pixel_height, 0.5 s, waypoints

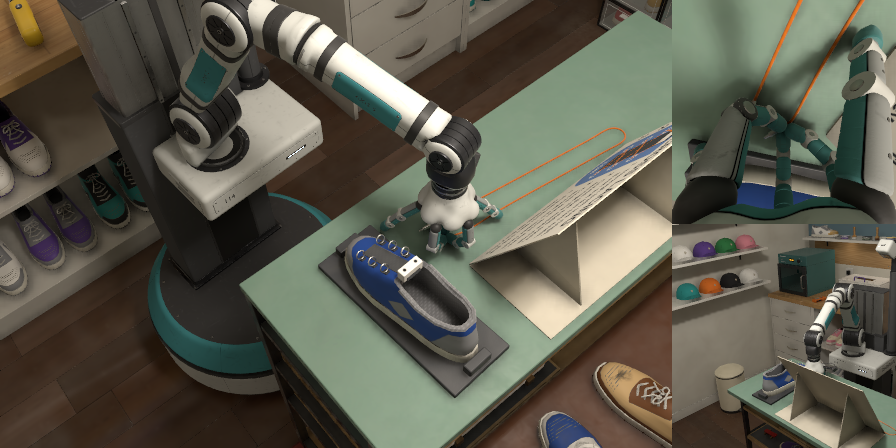R 107 1098 741, 0 100 0, 9 0 -100, 3, tips 0 -9 133, 102 -33 139, 6 7 134, -7 9 134, -106 -34 135. Base. Camera 1114, -7 81 58, 100 8 0

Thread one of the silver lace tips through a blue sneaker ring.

R445233024500500500497t500504497i499500500m497497497r504496496l512504507 B500500500
